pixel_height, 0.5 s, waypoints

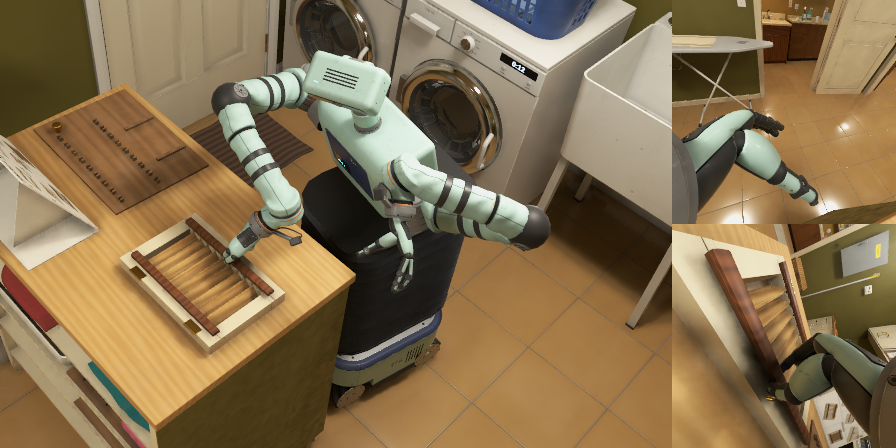R -106 1461 1194, -33 90 28, -70 -3 -72, 7, tips 12 24 104, 13 52 105, 6 37 53. L 209 1250 1012, -59 69 -41, -73 -25 63, 81, tips 13 10 103, 18 -89 104, 3 -89 105. Base. Camera 1505, 7 74 67, 100 -10 0

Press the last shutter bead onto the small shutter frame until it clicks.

R230258039498501502493t502513496i502487496m500500501 L377269255 B500501500
